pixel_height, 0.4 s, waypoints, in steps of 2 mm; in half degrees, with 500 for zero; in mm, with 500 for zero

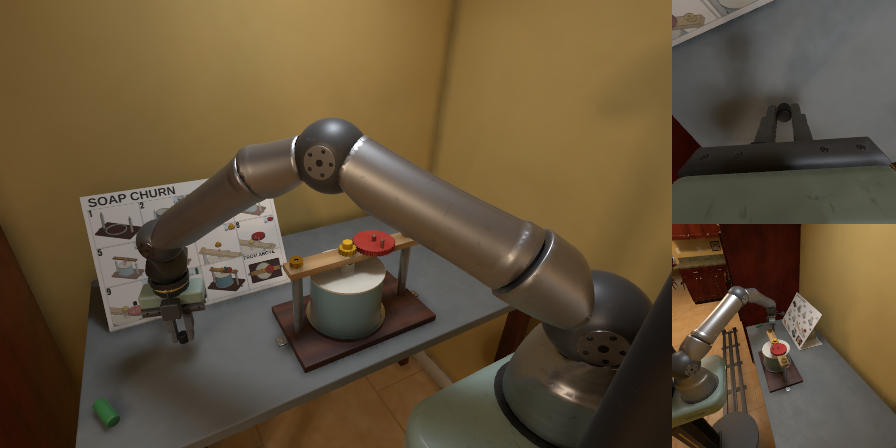R -306 559 559, -1 100 0, 98 1 22, 19. Camera 1401, 1 47 88, 100 -1 0

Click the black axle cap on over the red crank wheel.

R208283477500495499481
